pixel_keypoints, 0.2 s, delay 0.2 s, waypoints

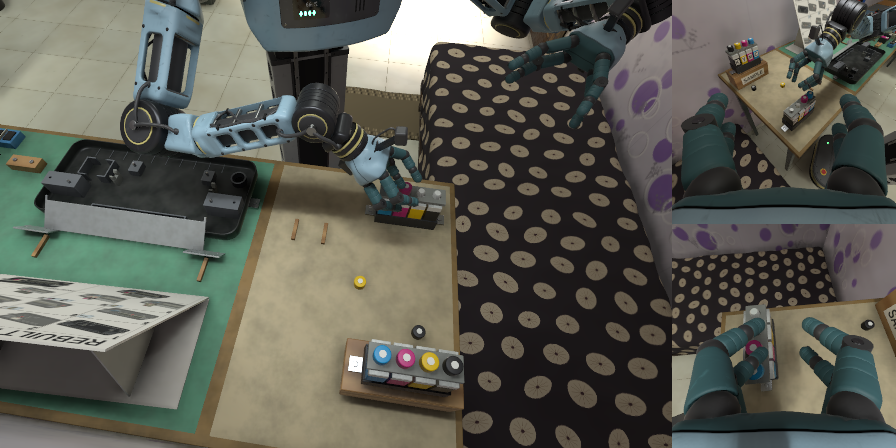R 127 -59 658, 71 50 50, -23 83 -50, 37, tips 19 -27 131, 19 26 131, -19 26 131, -19 -27 131. L 345 -217 593, -74 67 6, -61 -70 38, 112, tips 19 66 131, 19 -66 131, -19 -66 131, -19 66 131. Base. Camera 679, 3 -51 -86

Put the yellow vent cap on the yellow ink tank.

R497475493546505495541549491t500500500i500501500m500501500r500499500 L764225500676270500742337500 B500500500
